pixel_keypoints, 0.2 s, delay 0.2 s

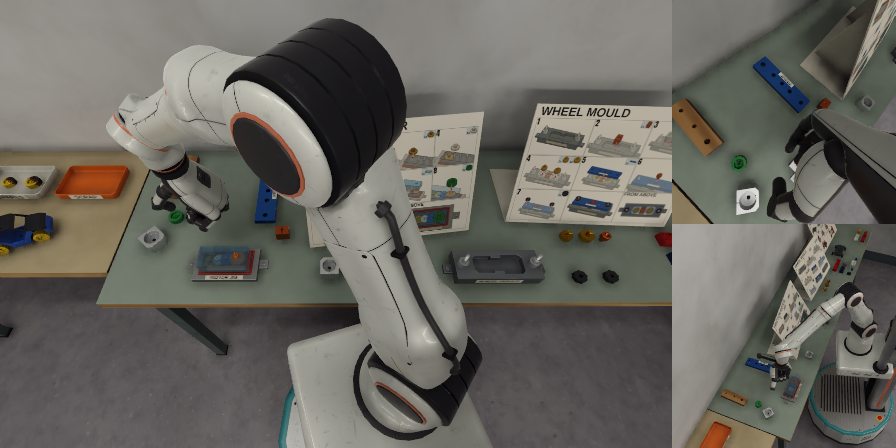R -353 -27 776, -60 48 64, 78 14 61, 30, tips 22 31 157, 23 103 159, 9 62 106, -14 57 94, -30 56 85. Camera 1523, 0 -55 -83

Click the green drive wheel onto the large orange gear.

R360429512334478506358474517t501499500i500500500m500500501r500500500l500500500
